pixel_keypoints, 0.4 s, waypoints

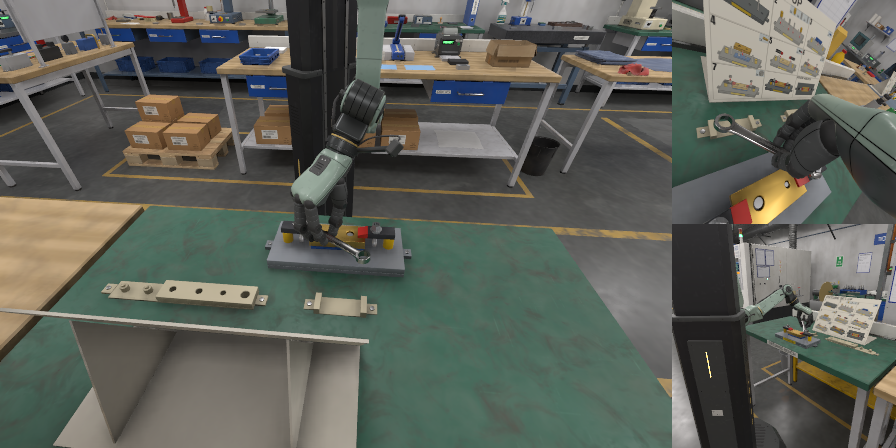R -23 19 646, 5 83 56, -79 38 -48, 12, tips 20 37 149, 31 67 150, 9 70 150, -13 51 67. Base. Camera 1367, 0 -78 -62

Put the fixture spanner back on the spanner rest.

R478437490487514484477518496t506534487i496481491m499487495r500499500 B500500500
